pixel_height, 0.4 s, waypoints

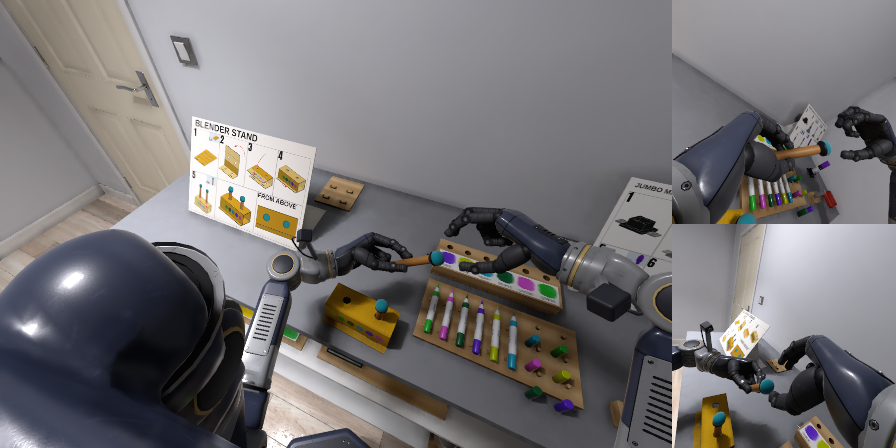R 208 366 288, -58 76 29, -25 -50 83, 43, tips 15 18 125, 24 76 125, 7 75 125, -10 40 66, -21 38 59. L 133 457 325, 90 0 -43, -43 0 -90, 10, tips 15 -34 125, 24 -58 126, 6 -59 125, -10 -43 56, -22 -42 51. Base. Head 36 47. Camera 653, 0 73 68, 100 0 0

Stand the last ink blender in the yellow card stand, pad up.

R439257251507502508499t500500500i500500500m500500500r500500500l501500500 L402261196500500500490t503487496i498509497m500505497r500500500l500500501 B500500500
